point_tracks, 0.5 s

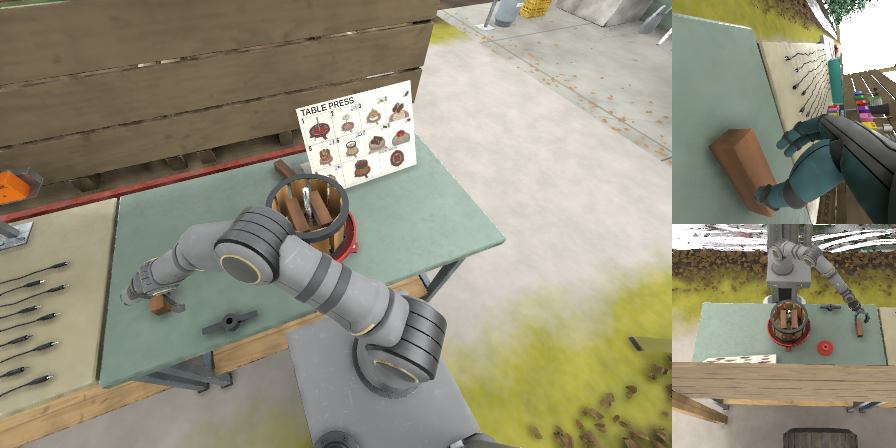R -484 177 703, -19 14 97, -92 33 -23, 46, tips 13 10 104, 20 69 105, 5 69 105. Base. Camera 747, 0 -57 -82
0: (123.0, 296.8, 0.587)
1: (162.9, 286.1, 0.711)
2: (135.6, 296.0, 0.696)
3: (0.013, 0.010, 0.104)
4: (0.020, 0.069, 0.105)
5: (0.005, 0.069, 0.105)
base: (0.000, 0.000, 0.000)

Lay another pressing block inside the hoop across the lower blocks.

0: (133.0, 301.7, 0.616)
1: (169.6, 290.6, 0.741)
2: (143.5, 300.2, 0.725)
